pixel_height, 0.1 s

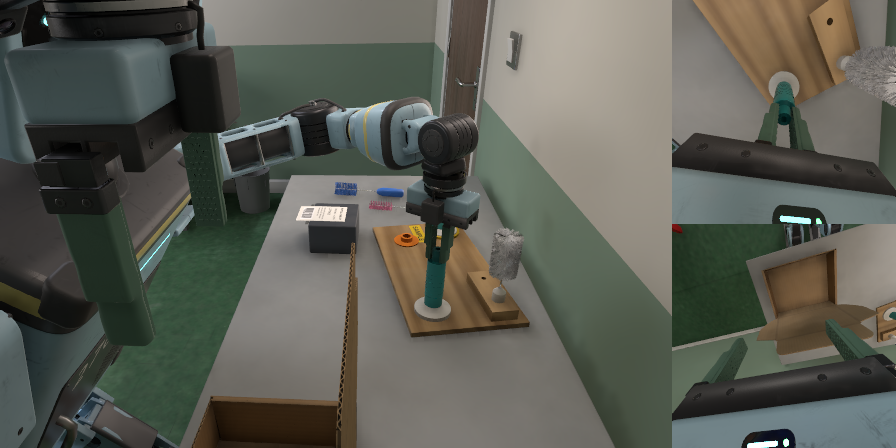R -97 143 236, 0 100 0, 9 0 100, 110. L 169 438 709, 0 100 0, 79 0 -62, 16. Base. Camera 576, -1 47 88, 100 2 0

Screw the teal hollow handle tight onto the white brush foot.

R177253433 L436254134500557500484 B500500500
